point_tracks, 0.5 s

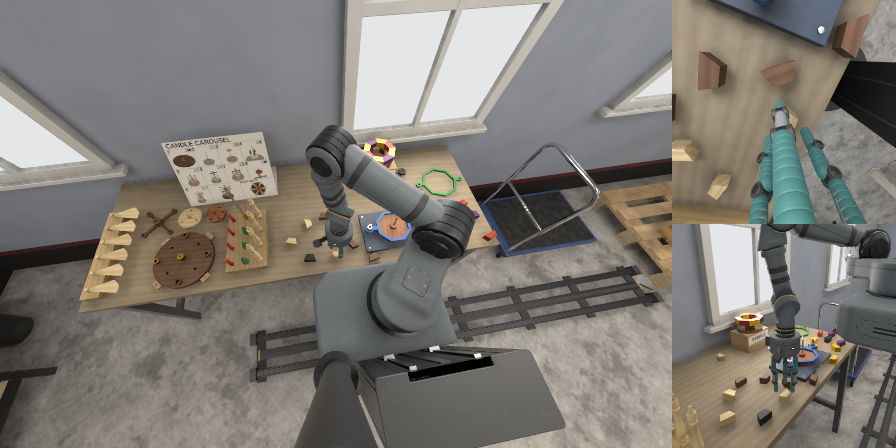R 12 105 944, 0 46 89, 94 29 -16, 50. Base. Camera 941, 0 -46 -89
0: (338.1, 236.2, 0.837)
1: (330.0, 245.3, 0.949)
2: (345.7, 250.5, 0.938)
base: (0.000, 0.000, 0.000)

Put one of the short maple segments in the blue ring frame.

0: (336.8, 238.9, 0.856)
1: (329.0, 247.6, 0.968)
2: (344.5, 252.6, 0.957)
